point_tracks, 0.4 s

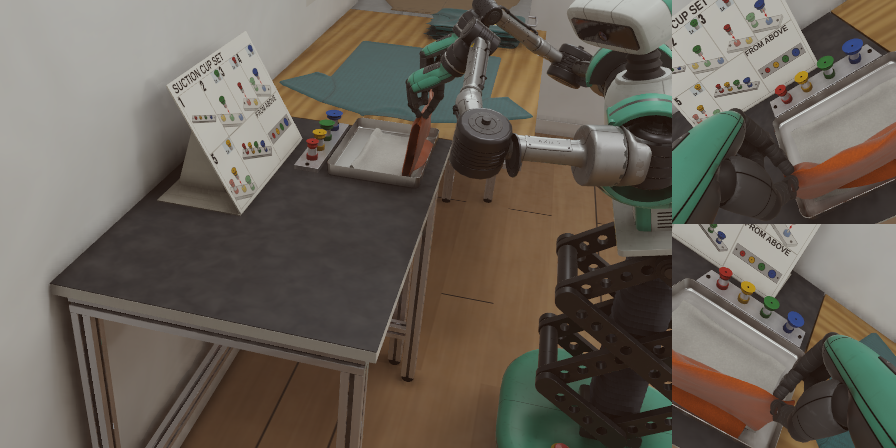R 235 -335 1831, -8 92 38, -97 -15 18, 0, tips 14 40 123, 17 54 124, 6 45 63, -10 43 56, -22 42 51. L 191 -245 1656, -1 79 61, 97 16 -19, 0, tips 16 -39 122, 17 -54 123, 6 -45 63, -11 -43 56, -22 -42 51. Base. Camera 772, 4 -87 -50
0: (437.1, 36.5, 1.785)
1: (434.9, 86.8, 1.830)
2: (426.8, 85.8, 1.833)
3: (0.014, 0.040, 0.123)
4: (0.017, 0.054, 0.124)
5: (0.006, 0.045, 0.063)
6: (-0.010, 0.043, 0.056)
7: (-0.022, 0.042, 0.051)
10: (425.8, 62.5, 1.583)
11: (425.6, 113.1, 1.654)
12: (416.7, 111.9, 1.658)
13: (0.016, -0.039, 0.122)
14: (0.017, -0.054, 0.123)
15: (0.006, -0.045, 0.063)
16: (-0.011, -0.043, 0.056)
17: (-0.022, -0.042, 0.051)
base: (0.000, 0.000, 0.000)

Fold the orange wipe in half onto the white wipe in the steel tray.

0: (436.9, 36.8, 1.786)
1: (435.0, 87.1, 1.830)
2: (426.7, 86.1, 1.833)
3: (0.016, 0.047, 0.120)
4: (0.018, 0.047, 0.122)
10: (425.7, 62.6, 1.583)
11: (425.6, 113.2, 1.654)
12: (416.7, 112.0, 1.658)
13: (0.016, -0.044, 0.121)
14: (0.017, -0.049, 0.121)
17: (-0.022, -0.042, 0.050)
